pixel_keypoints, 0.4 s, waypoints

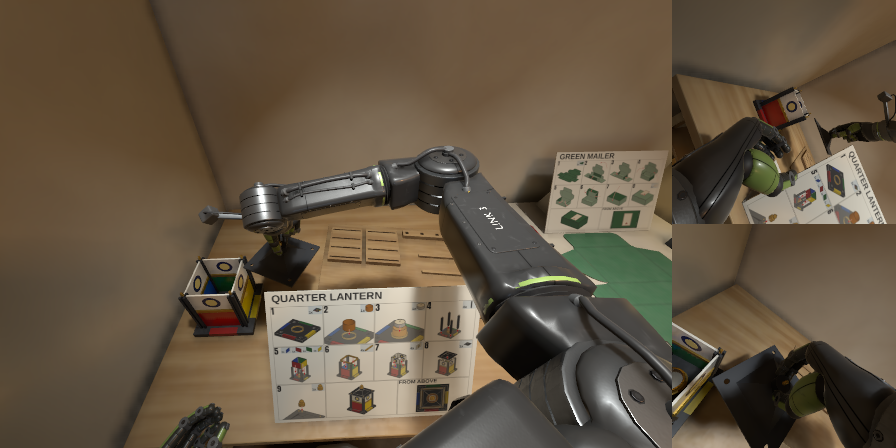R -137 53 615, -1 75 66, -2 -66 75, 20, tips 15 31 124, 24 66 125, 6 67 125, -10 42 56, -22 42 51. L -202 330 422, 62 -58 53, 75 21 -63, 26, tips 15 -27 124, 21 -67 125, 4 -67 126, -12 -68 122, -27 -70 109. Base. Camera 679, 0 -75 -67

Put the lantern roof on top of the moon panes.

R350471399371540423370528405t501520493i498489497m500489496r499500501l501499501 L305890500384807504373781496t500500500i500500500m500500500r500501500l500500500 B500500500
